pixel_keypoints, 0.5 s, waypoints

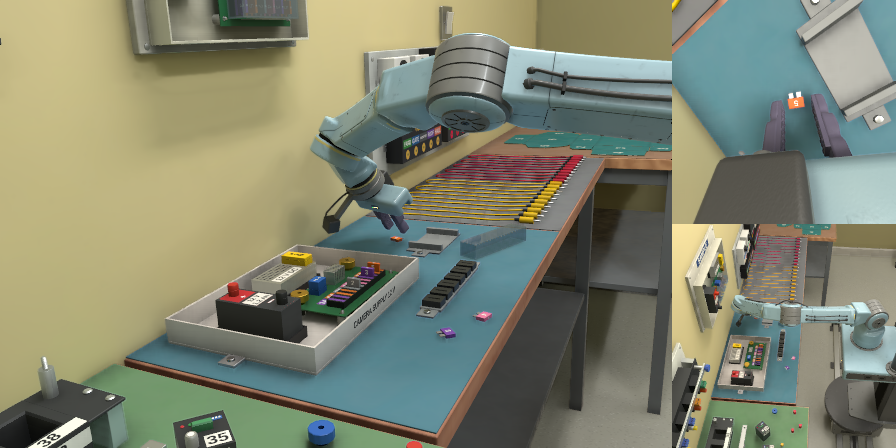R 98 -2 1146, 47 68 57, 64 17 -74, 28. Base. Camera 342, -6 -96 -27

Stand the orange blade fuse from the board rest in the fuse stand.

R524440502544506502562513502
